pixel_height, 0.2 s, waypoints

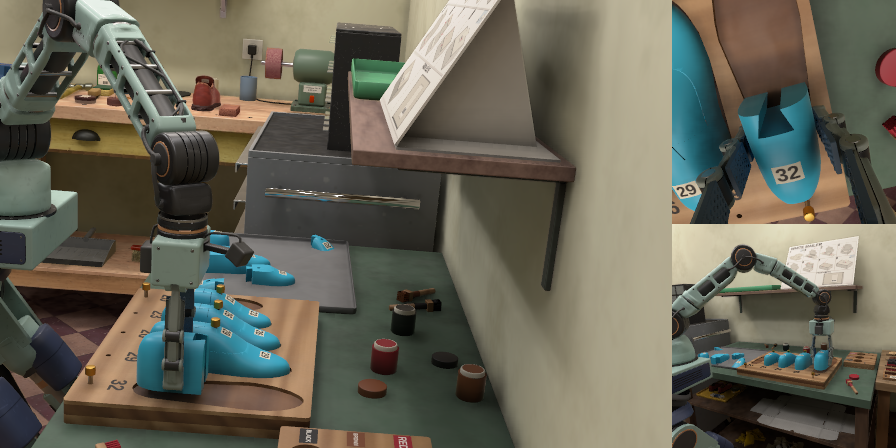R -173 499 1077, 0 100 0, -1 0 -100, 59. Base. Camera 573, 2 26 97, 100 -8 0

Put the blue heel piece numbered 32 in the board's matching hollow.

R178367065500500500490 B500500500
